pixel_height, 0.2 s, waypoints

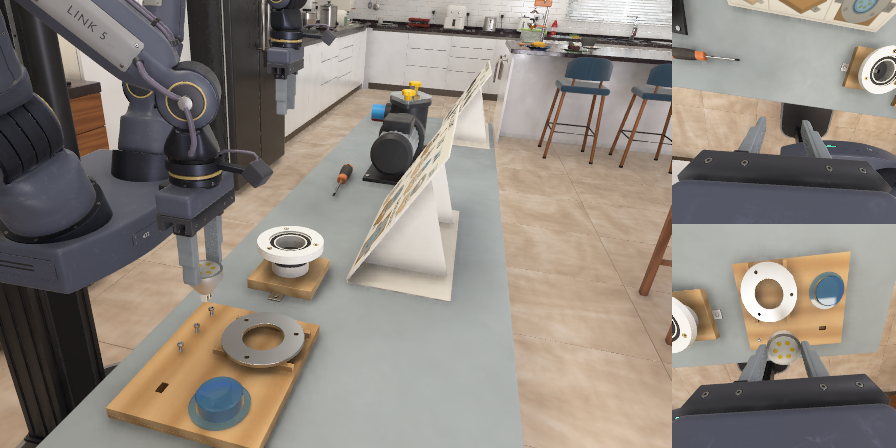R -161 336 559, 0 100 0, -26 0 -96, 48. L -97 224 1048, 0 100 0, -20 0 -98, 50. Base. Camera 486, 2 43 90, 100 -5 0

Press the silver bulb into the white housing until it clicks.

R227242158501500500490 L285105262500500500500 B500500500
